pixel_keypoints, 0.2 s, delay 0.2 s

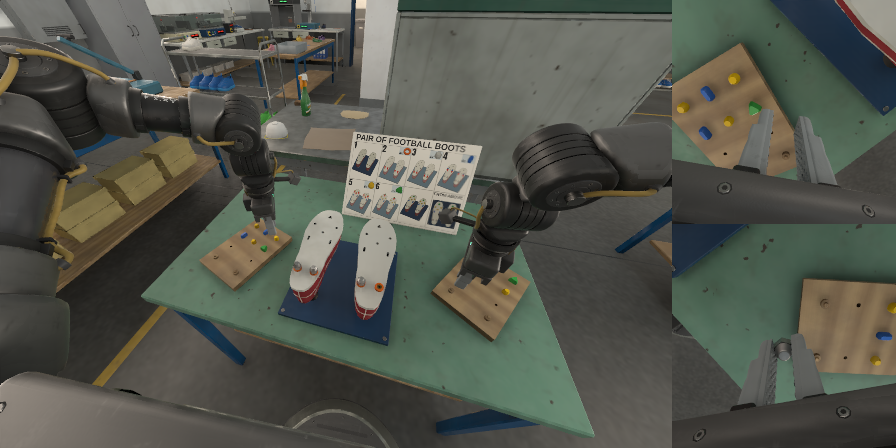R 277 120 490, 0 70 71, 54 -60 59, 15. L -178 8 619, 0 71 71, 23 69 -69, 21. Base. Camera 594, 0 -71 -71

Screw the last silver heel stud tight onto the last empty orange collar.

R623519458604581472598569458 L421450592434504586428492575 B500500500
